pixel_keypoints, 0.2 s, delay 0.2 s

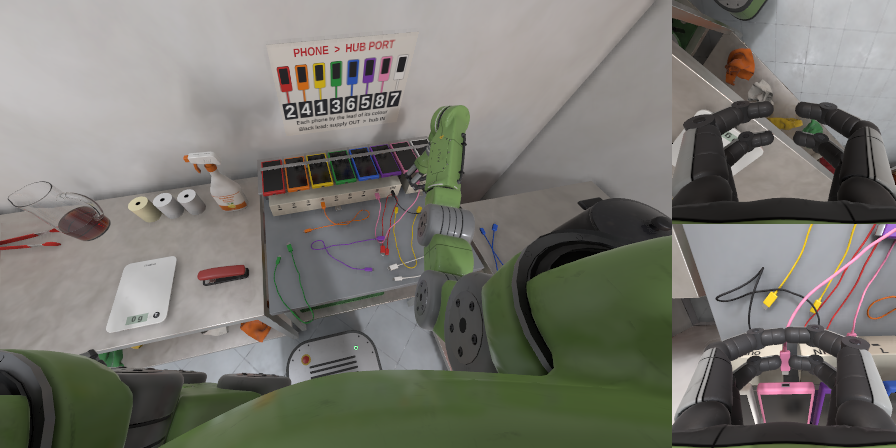R 304 -140 812, 0 53 85, -98 17 -11, 0, tips 17 -3 127, 18 7 127, -18 12 130, -18 -11 130. L -572 372 518, 0 53 85, -55 71 -44, 21, tips 18 18 131, 18 -18 130, -18 -19 130, -18 19 131. Base. Camera 740, 0 -53 -85

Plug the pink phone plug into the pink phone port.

R593400506t501499499i500499499m500491495r500509495 L194745500247748503262726497t500499499i500500500m500500500r500500500 B500500500
